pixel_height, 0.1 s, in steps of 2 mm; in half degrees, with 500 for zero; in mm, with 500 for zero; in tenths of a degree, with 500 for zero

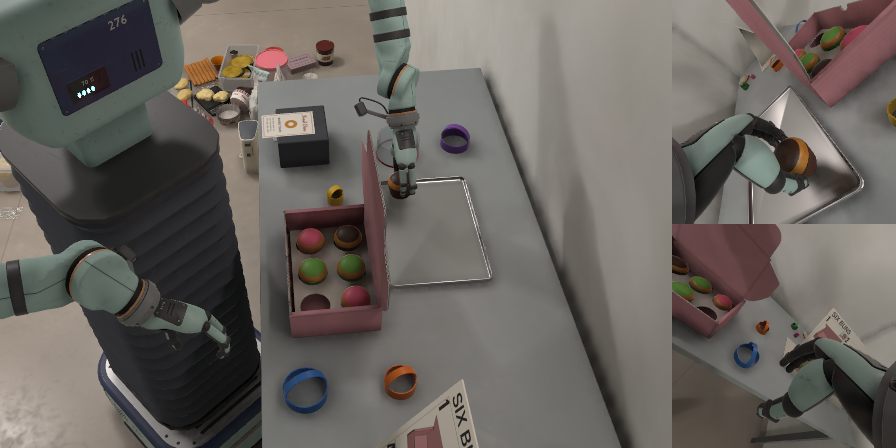R -217 869 539, 7 100 -1, 99 -7 -14, 55, tips 13 5 105, 18 73 106, 3 73 106. L 115 1000 1006, 0 100 0, -22 0 98, 46, tips 13 -10 104, 18 -69 106, 4 -69 105. Base. Camera 1880, -1 75 66, 100 2 0

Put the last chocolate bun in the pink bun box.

R198344506500500500501t500500500i500500500m500500500 L395164459500500500485t501494499i500503500m500502499 B500500500
